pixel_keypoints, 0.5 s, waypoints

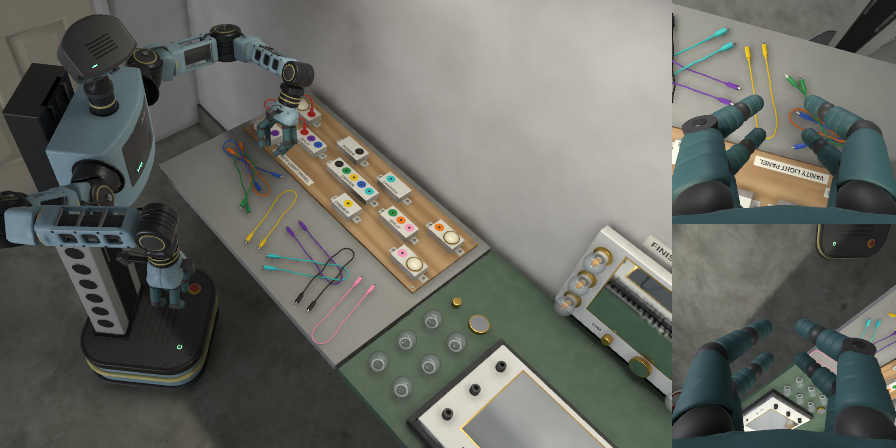R -330 142 1272, -7 61 79, 8 -78 62, 20, tips 19 -18 131, 19 18 131, -19 18 131, -19 -18 131. L -180 -220 1787, -35 84 41, -82 -49 30, 36, tips 19 26 131, 19 -26 131, -19 -26 132, -19 26 131. Base. Camera 1500, 7 -61 -79

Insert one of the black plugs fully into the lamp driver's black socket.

R329553500335615500340590500t500500500i500500500m500500500r500500500 L439357474416414454431423458i500500500m500500500r500500500 B500500500
